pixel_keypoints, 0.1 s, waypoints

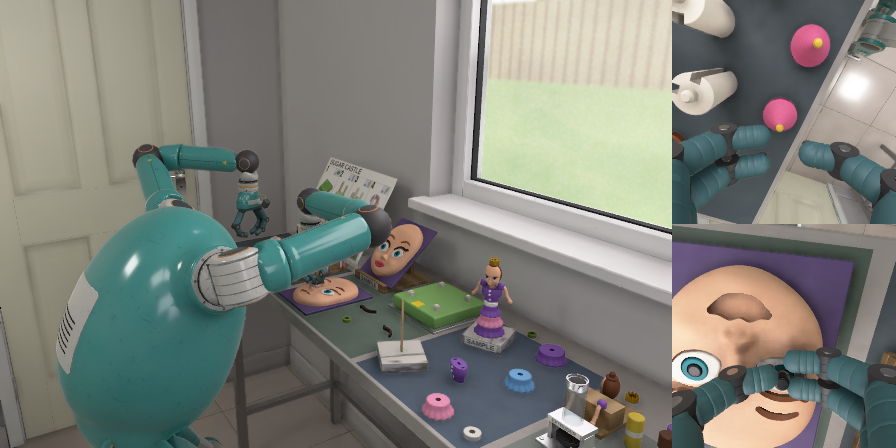R -66 163 1640, 1 96 30, -63 -23 74, 5, tips 0 -13 130, 12 8 130, -12 10 131. L -267 38 1837, 0 96 29, -64 22 -74, 20, tips 0 19 130, 12 -18 131, -12 -18 131. Base. Camera 675, -1 -95 -30

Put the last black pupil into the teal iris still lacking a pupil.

R475526501477588502474586498t500501500i500500500m500498499 L413461500410518502418515498t500500500i500501500m500501500 B500500500
